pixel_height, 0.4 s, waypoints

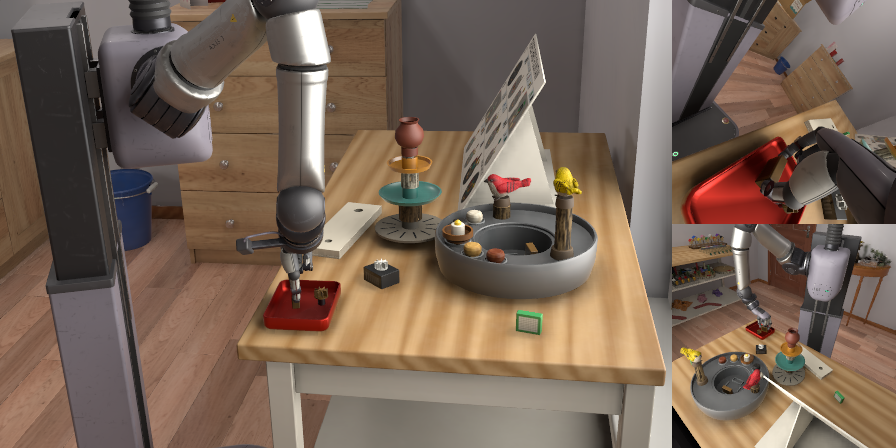R -93 641 1273, 0 100 1, -11 -1 99, 19, tips 13 18 104, 13 61 105, 5 38 53, -8 36 46. Base. Camera 672, -2 39 92, 100 5 0

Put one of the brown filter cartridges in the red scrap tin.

R294288030500500501499t501499500i500501500m500499501r500500500 B500500500
